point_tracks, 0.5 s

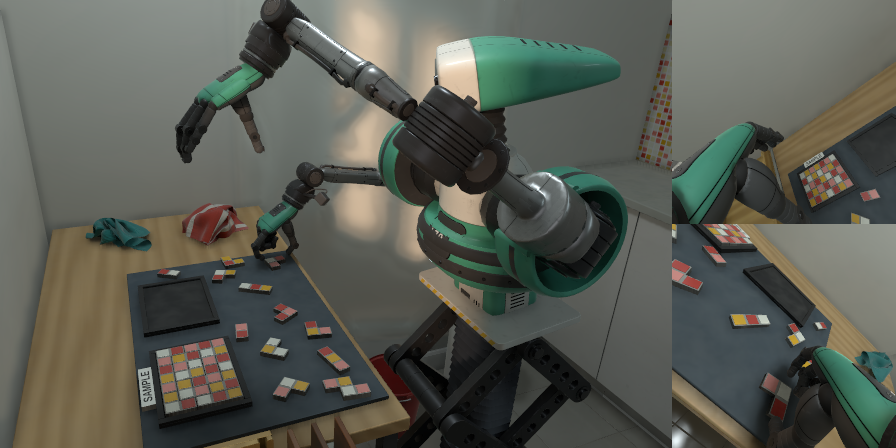R -150 81 1368, -1 92 40, -87 19 -45, 37, tips 15 11 113, 15 83 114, 6 44 74, -10 40 66, -21 39 59. L -181 -120 878, -2 92 39, 92 -13 36, 96, tips 15 12 123, 21 -106 124, 4 -106 125, -13 -107 122, -28 -104 102. Base. Camera 648, 2 -92 -39
0: (273.1, 211.1, 1.320)
1: (285.1, 253.3, 1.381)
2: (264.1, 258.1, 1.356)
3: (0.015, 0.011, 0.113)
4: (0.015, 0.083, 0.114)
5: (0.006, 0.044, 0.074)
6: (-0.010, 0.040, 0.066)
7: (-0.021, 0.039, 0.059)
10: (217.0, 70.9, 0.831)
11: (257.3, 145.1, 0.899)
12: (184.8, 151.3, 0.858)
13: (0.015, 0.012, 0.123)
14: (0.021, -0.106, 0.124)
15: (0.004, -0.106, 0.125)
16: (-0.013, -0.107, 0.122)
17: (-0.028, -0.104, 0.102)
base: (0.000, 0.000, 0.000)

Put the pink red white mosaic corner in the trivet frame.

0: (273.1, 215.3, 1.324)
1: (284.9, 257.2, 1.384)
2: (264.4, 262.0, 1.359)
3: (0.015, 0.014, 0.110)
4: (0.015, 0.080, 0.111)
10: (216.9, 71.0, 0.831)
11: (257.2, 145.1, 0.899)
12: (184.7, 151.3, 0.858)
